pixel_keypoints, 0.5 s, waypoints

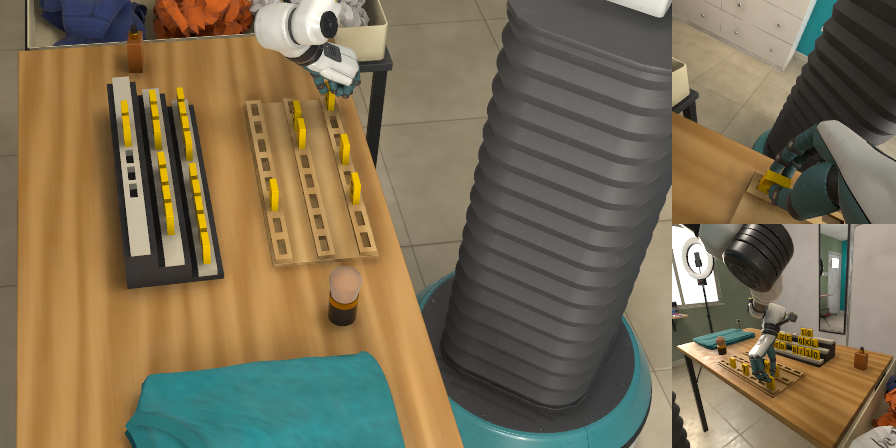R -9 -247 2022, -10 50 86, 98 -8 16, 10, tips 15 34 125, 24 58 126, 7 60 125, -10 40 66, -21 39 59. Base. Camera 1322, 6 -70 -71

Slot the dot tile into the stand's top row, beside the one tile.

R501235501488298502499297501t502514496i499491497m499494498r500500498l500500498 B500500500
